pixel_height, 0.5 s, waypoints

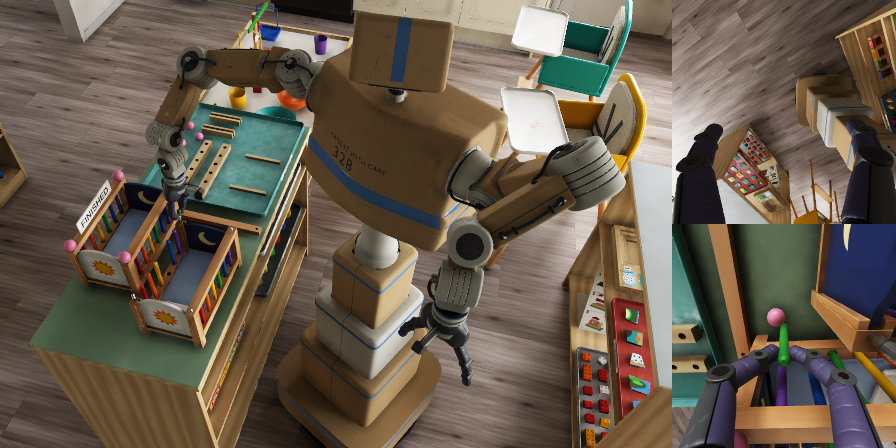R -428 1320 1164, -9 100 3, -31 0 -95, 7, tips 0 -12 146, 0 11 146. L 222 983 524, 0 100 0, -74 0 67, 126, tips 0 75 146, 0 -74 147. Base. Camera 1439, 3 76 65, 100 -4 0

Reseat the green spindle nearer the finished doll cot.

R185209119497512493493t500509496i500486495 L434354455
